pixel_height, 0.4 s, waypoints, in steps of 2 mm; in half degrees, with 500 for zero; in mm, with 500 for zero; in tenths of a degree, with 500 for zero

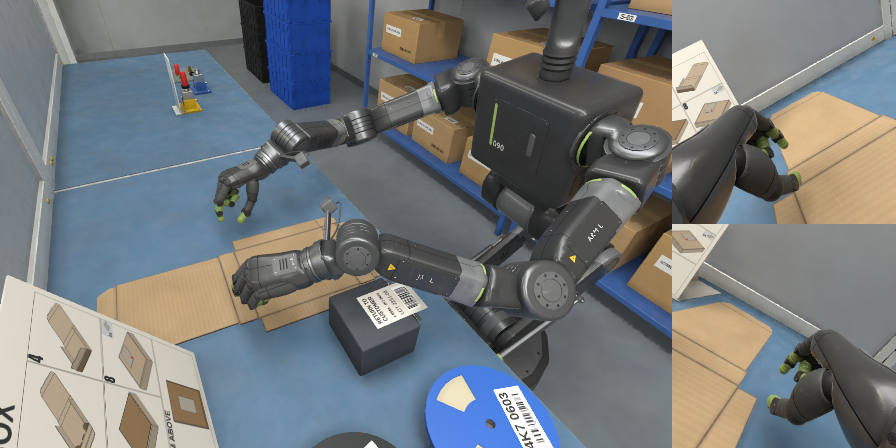R -224 524 675, -27 88 -38, -78 -44 -44, 19, tips 15 23 124, 15 69 125, 6 44 75, -10 40 66, -22 39 60. L -140 527 458, -45 88 14, 88 40 27, 20, tips 15 -22 124, 15 -71 125, 6 -44 75, -10 -40 66, -22 -39 59. Base. Camera 1386, 1 62 78, 100 -2 0

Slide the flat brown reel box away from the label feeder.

R215235426508491503488t501509499i501491499m500500499r500500499l500500500 L241312425483499498490t500493500i500507500m500500500r500500500l500500500 B500500500
